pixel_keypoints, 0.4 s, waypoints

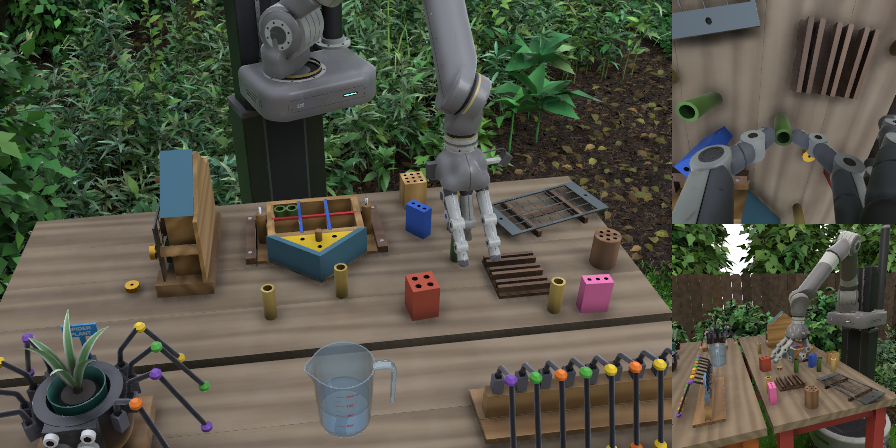R 239 10 1375, 6 87 50, 18 48 -86, 18, tips 0 -23 175, 30 117 163, 0 19 177, -30 117 163. Base. Camera 863, -4 -83 -56

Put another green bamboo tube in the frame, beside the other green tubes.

R606400494602480490607487499t500509497i500487509m500486495r500487509
